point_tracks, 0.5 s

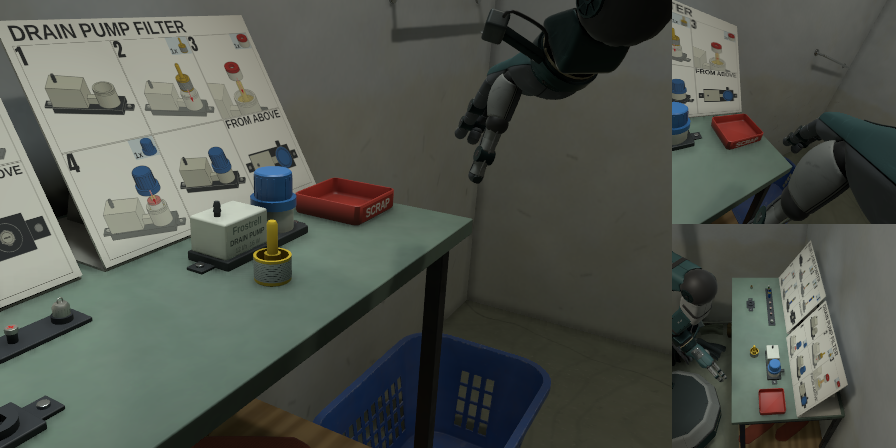R 152 -83 724, -38 79 49, 8 -50 86, 96, tips 15 -9 124, 21 103 125, 4 104 125. Base. Camera 1122, 2 -94 -33
0: (528.1, 50.0, 0.666)
1: (477.6, 170.9, 0.674)
2: (466.5, 129.1, 0.774)
3: (0.015, -0.009, 0.124)
4: (0.021, 0.103, 0.125)
5: (0.004, 0.104, 0.125)
base: (0.000, 0.000, 0.000)

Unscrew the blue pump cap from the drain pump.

0: (468.5, 49.9, 0.722)
1: (394.1, 136.2, 0.696)
2: (413.8, 140.2, 0.806)
3: (0.015, -0.010, 0.124)
4: (0.021, 0.105, 0.125)
